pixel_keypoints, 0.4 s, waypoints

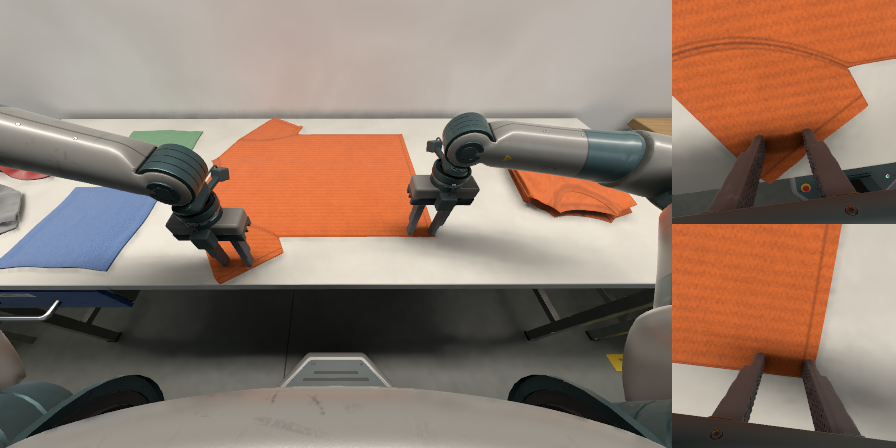R 225 14 590, 0 61 79, 100 1 -1, 47. L -235 87 533, 0 61 79, 100 1 -1, 47. Base. Head 0 52. Camera 1289, 0 -61 -79

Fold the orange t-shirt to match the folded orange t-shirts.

R600460505574507503593508504 L380510504412553503390554502 B500500500
